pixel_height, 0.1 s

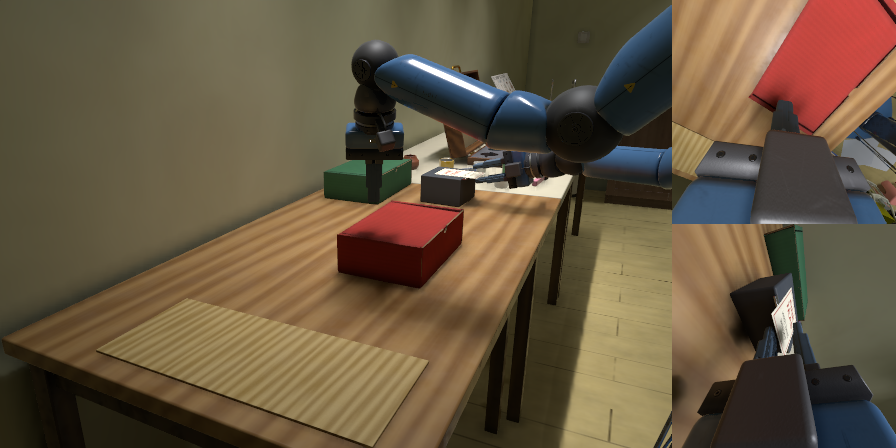R 365 313 1353, -81 26 53, -22 -97 14, 26. L 62 246 922, 1 98 20, 100 1 -6, 0. Base. Camera 396, -1 31 95, 100 2 0

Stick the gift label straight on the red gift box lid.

R480172083500500500474 L373192150500500500501 B500500500
